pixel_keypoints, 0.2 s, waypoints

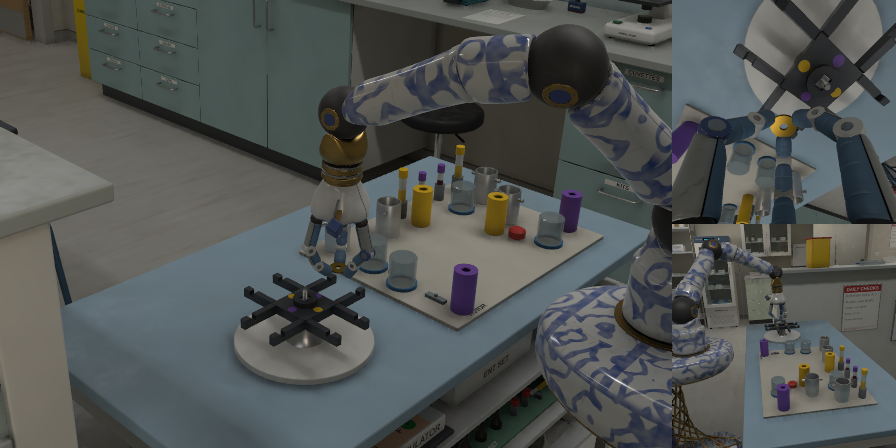R 3 63 1325, -3 87 48, -81 -31 50, 22, tips 0 -19 145, 16 9 145, -18 10 146. Base. Camera 764, 3 -90 -44

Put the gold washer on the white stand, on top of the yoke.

R474473479479580485462573476t500506498i492496497m509495496
